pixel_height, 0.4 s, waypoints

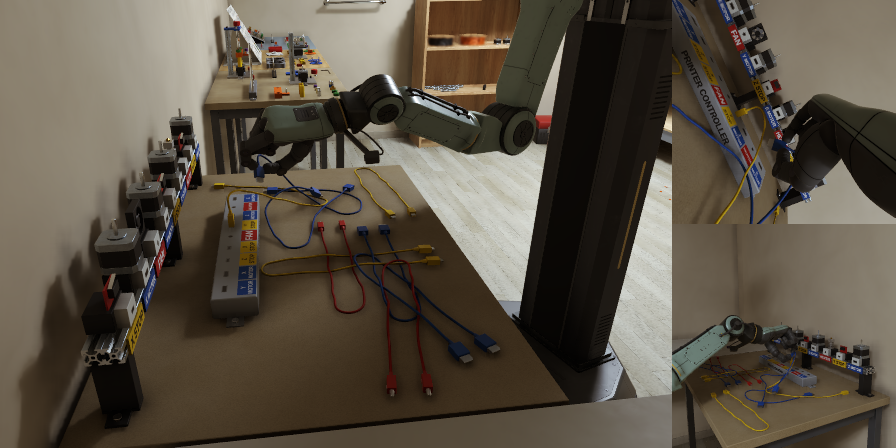R -152 331 930, -65 73 22, -72 -48 -51, 4, tips 22 39 129, 24 71 132, 8 54 76, -13 52 67. Base. Camera 434, 0 43 90, 100 1 0

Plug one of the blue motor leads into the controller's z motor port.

R246168110524457510496t503524487i505477485m500500500r500500500
